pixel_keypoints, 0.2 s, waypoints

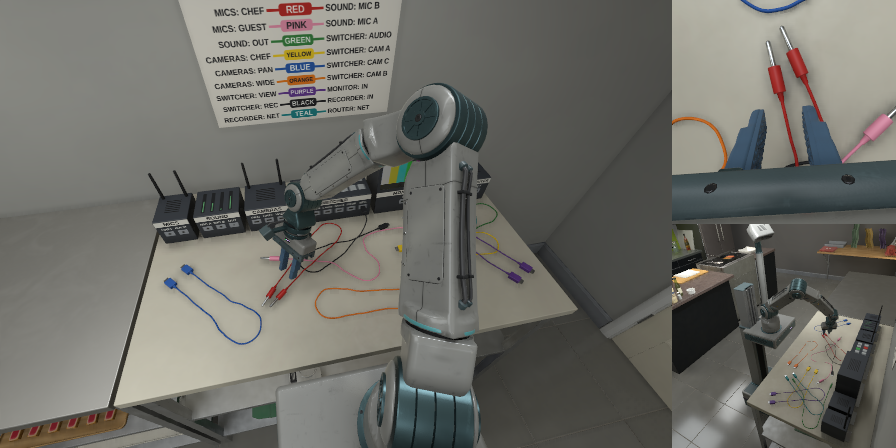R -128 123 786, -24 84 49, -72 -49 49, 31. Base. Camera 738, 0 -67 -74

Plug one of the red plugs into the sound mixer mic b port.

R455516493454580490441565486 B500500500
